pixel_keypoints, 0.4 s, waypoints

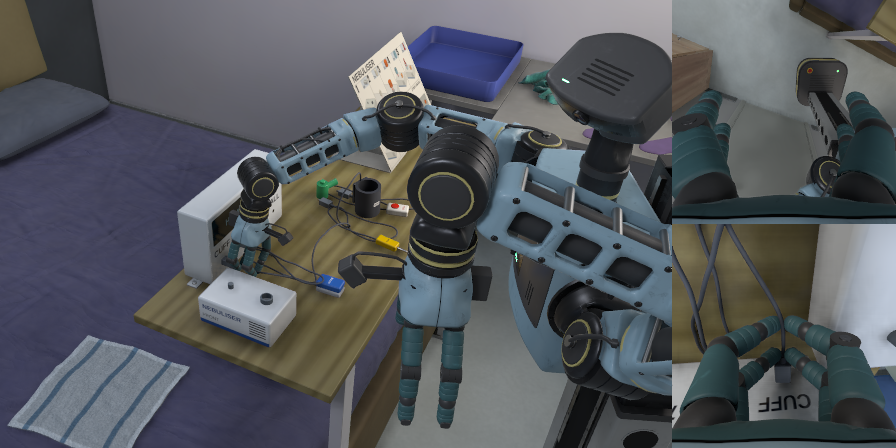R -188 93 1376, -16 82 55, -43 44 -79, 1, tips 18 -10 130, 19 8 130, -19 8 130, -19 -11 130. L 89 139 663, -4 81 58, 6 -58 81, 112, tips 19 66 131, 19 -66 131, -19 -66 131, -19 66 131. Base. Camera 932, 4 -81 -58

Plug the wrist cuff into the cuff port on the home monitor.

R412492503411556506403566500t500497501i500508502m500505502r500499501 L600567500 B500500500
